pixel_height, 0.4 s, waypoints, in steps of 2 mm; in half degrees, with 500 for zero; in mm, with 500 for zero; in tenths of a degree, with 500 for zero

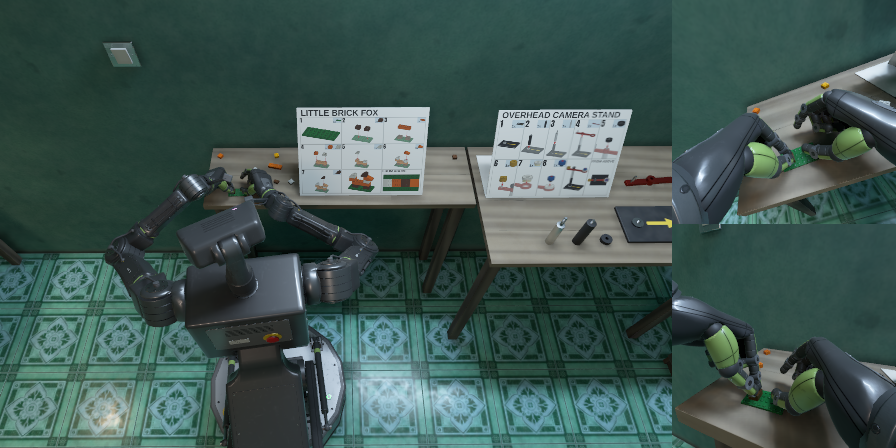R -318 1302 1017, -69 63 34, 0 -47 88, 14, tips 15 26 124, 15 68 125, 6 43 74, -10 40 66, -22 39 60. L -357 1304 992, 32 94 10, 11 7 -99, 0, tips 16 -43 124, 17 -53 126, 6 -45 63, -10 -42 56, -22 -41 51. Base. Camera 2108, 0 84 55, 100 0 0

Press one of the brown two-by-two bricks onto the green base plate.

R242183401499500499508t496492501i500500500m500500500r500500500l501500500 L230191397496500502501t502477489i505527487m500500501r499499500l500500501 B500500500
